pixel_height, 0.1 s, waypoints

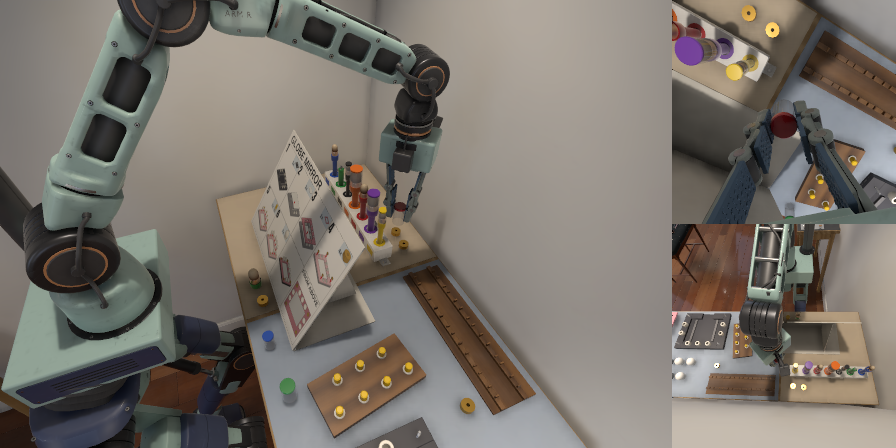R 131 496 550, 1 100 0, 91 0 -42, 25. Base. Camera 714, 0 70 71, 100 0 0

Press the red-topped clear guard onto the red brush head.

R399208217500500500489 B477545500
